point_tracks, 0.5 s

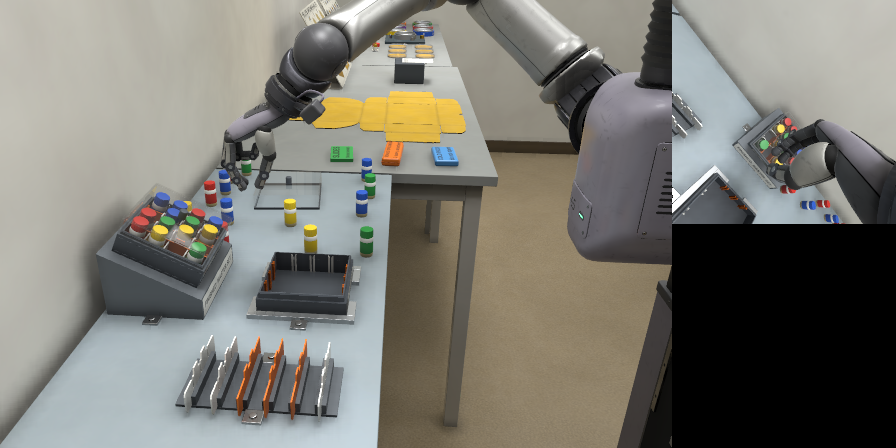R -118 -60 860, -1 89 46, -100 -4 5, 9, tips 12 29 104, 20 50 105, 5 51 105, -9 34 56. Base. Camera 533, 0 -90 -43
0: (245.0, 95.0, 0.805)
1: (260.5, 180.4, 0.859)
2: (239.7, 179.7, 0.861)
3: (0.012, 0.029, 0.104)
4: (0.020, 0.050, 0.105)
5: (0.005, 0.051, 0.105)
6: (-0.009, 0.034, 0.056)
base: (0.000, 0.000, 0.000)

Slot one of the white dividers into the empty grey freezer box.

0: (210.3, 162.0, 0.738)
1: (222.4, 247.0, 0.800)
2: (199.7, 245.5, 0.798)
6: (-0.009, 0.033, 0.055)
